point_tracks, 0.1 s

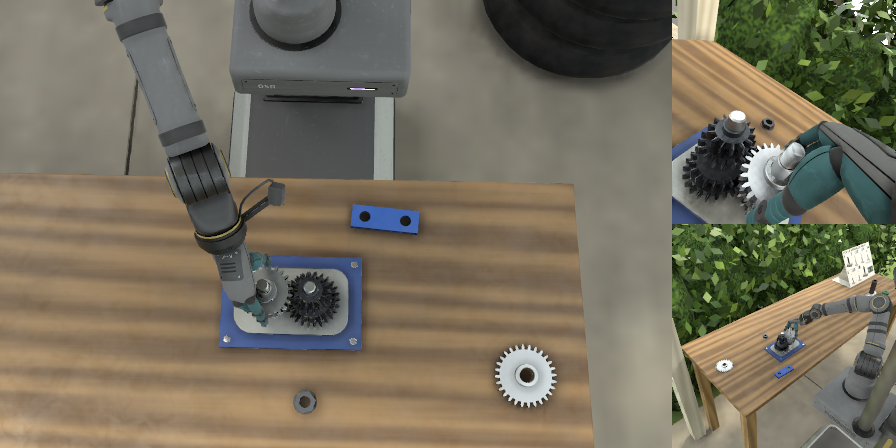R -100 93 963, 29 28 91, -3 96 -28, 51, tips 13 -4 105, 13 83 106, 5 36 62. Base. Camera 1035, 0 -28 -96
0: (225.6, 271.2, 0.853)
1: (264.8, 264.9, 0.973)
2: (262.0, 314.9, 0.953)
3: (0.013, -0.004, 0.105)
4: (0.013, 0.083, 0.106)
5: (0.005, 0.036, 0.062)
base: (0.000, 0.000, 0.000)

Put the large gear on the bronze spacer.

0: (225.6, 271.2, 0.853)
1: (264.5, 271.1, 0.970)
2: (262.4, 308.4, 0.955)
3: (0.013, 0.009, 0.107)
4: (0.013, 0.071, 0.108)
5: (0.005, 0.036, 0.059)
